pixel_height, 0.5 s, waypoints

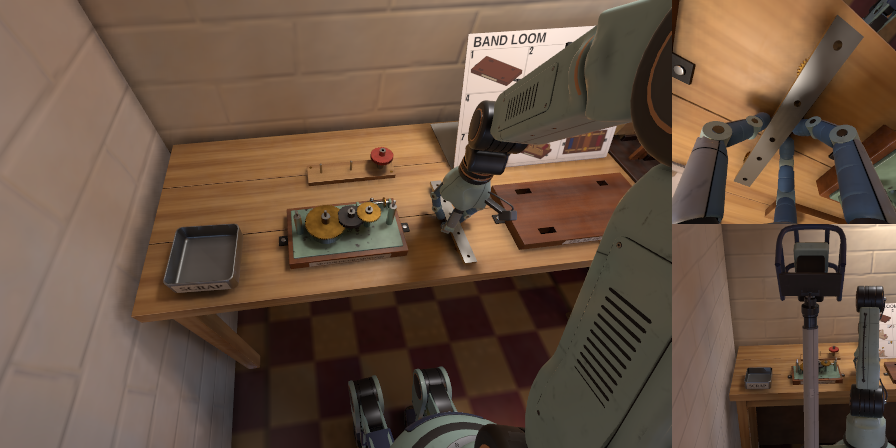R 250 555 383, 0 100 1, -99 0 -15, 24, tips 0 -26 147, 13 11 144, -12 11 144. Base. Camera 575, 0 83 56, 100 0 0

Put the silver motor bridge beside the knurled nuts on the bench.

R447219020500500500532t500487499i518507502m482508502 B500500500
